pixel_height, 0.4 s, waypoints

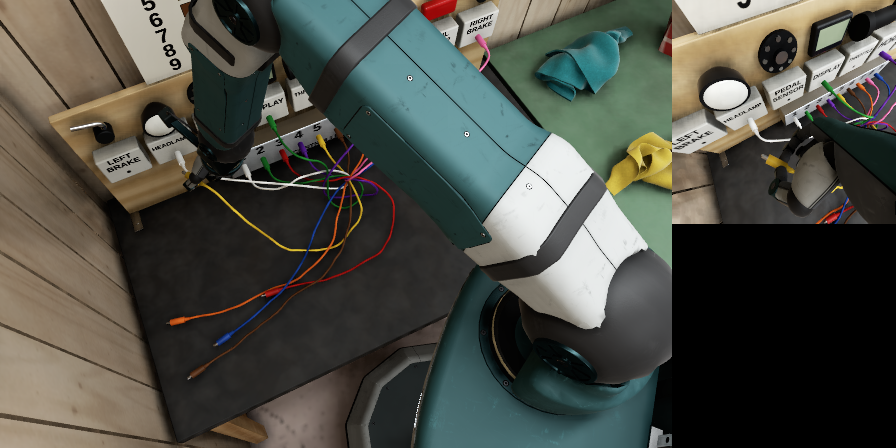R -281 767 461, -67 71 -23, 36 58 73, 1, tips 18 35 106, 21 56 108, 6 45 62. Base. Camera 990, -4 90 44, 100 4 0

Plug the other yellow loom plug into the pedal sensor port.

R220165214480547499499t501509495i500491494m500500500 B500500500
